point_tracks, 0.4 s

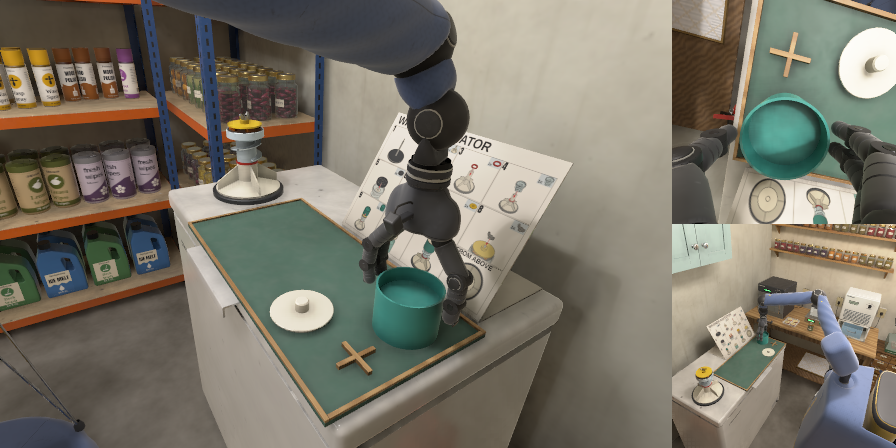R 117 102 621, -4 89 46, -69 -36 63, 122, tips 0 -73 177, 15 72 178, -15 72 178. Base. Camera 453, 4 -89 -46
0: (420.4, 219.5, 0.566)
1: (449.3, 310.4, 0.576)
2: (375.3, 268.4, 0.666)
3: (0.000, -0.073, 0.177)
4: (0.015, 0.072, 0.178)
5: (-0.015, 0.072, 0.178)
base: (0.000, 0.000, 0.000)

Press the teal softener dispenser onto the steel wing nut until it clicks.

0: (419.8, 224.0, 0.568)
1: (442.0, 310.6, 0.585)
2: (380.2, 274.9, 0.661)
3: (0.000, -0.055, 0.178)
4: (0.015, 0.058, 0.180)
5: (-0.015, 0.057, 0.179)
